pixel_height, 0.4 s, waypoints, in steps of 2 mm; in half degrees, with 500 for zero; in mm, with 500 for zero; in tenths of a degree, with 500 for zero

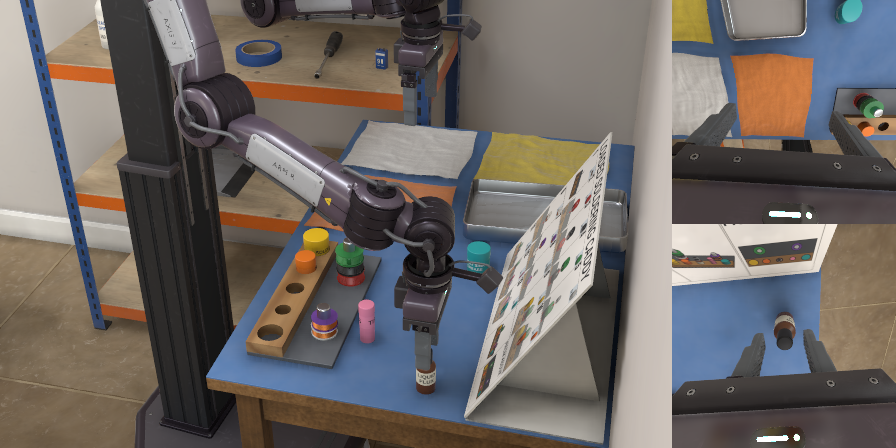R 93 898 1066, 0 100 1, -29 0 -96, 45. L 118 731 1529, 0 100 0, -37 0 -93, 110. Base. Camera 1755, -2 54 84, 100 4 0

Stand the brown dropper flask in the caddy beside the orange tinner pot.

R426370407500500500497 L420103512 B500500500
